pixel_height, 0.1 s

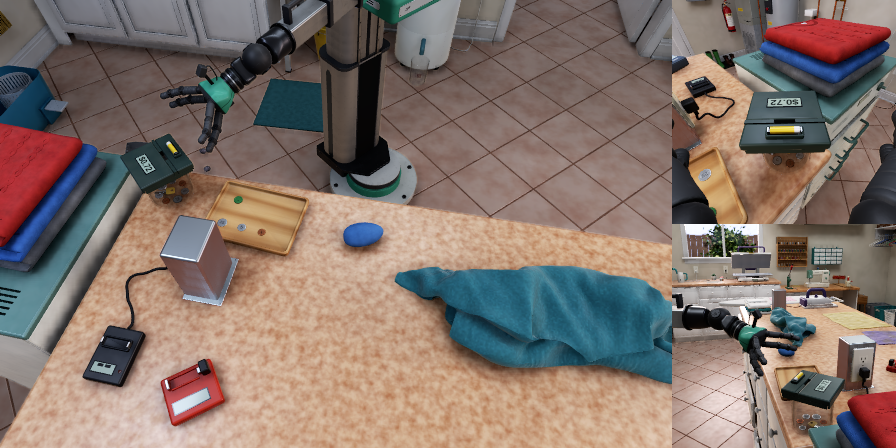R -387 753 819, -75 35 -57, -60 0 80, 126, tips 18 -101 127, 18 100 130, -18 100 130, -18 -101 129. Camera 949, -1 82 57, 100 1 0

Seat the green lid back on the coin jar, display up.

R185119204498500503500t500500500i500502498m500503497r500498498
